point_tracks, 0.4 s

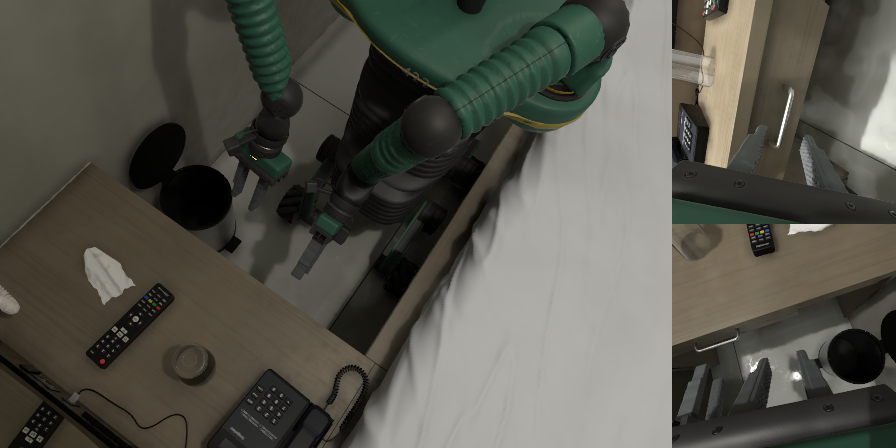R -184 -55 1054, -36 61 71, -76 -63 15, 36. L -75 101 1139, -52 82 24, 23 -14 96, 46. Base. Camera 1192, 13 -38 -92
0: (259.8, 154.9, 0.969)
1: (255.0, 204.4, 1.050)
2: (235.0, 187.7, 1.058)
10: (329.1, 224.4, 1.110)
11: (305.4, 265.4, 1.171)
12: (296.7, 272.2, 1.108)
base: (0.000, 0.000, 0.000)

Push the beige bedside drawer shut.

done
